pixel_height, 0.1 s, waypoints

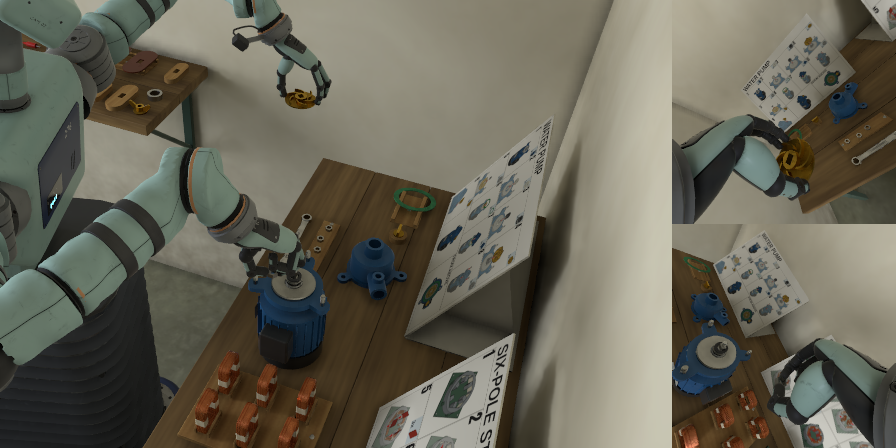R -33 671 633, 0 100 -1, 100 0 10, 4, tips 14 27 90, 15 48 92, 5 38 54. L -15 671 1106, 0 100 1, -99 0 17, 54, tips 12 -7 104, 20 -73 105, 5 -73 106. Base. Camera 938, 5 67 74, 100 -8 0

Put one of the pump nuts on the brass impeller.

R275275266501500500497t500503499i500497498m500500500 L301094265500501500486t500488499i500506500m500507499 B483488469
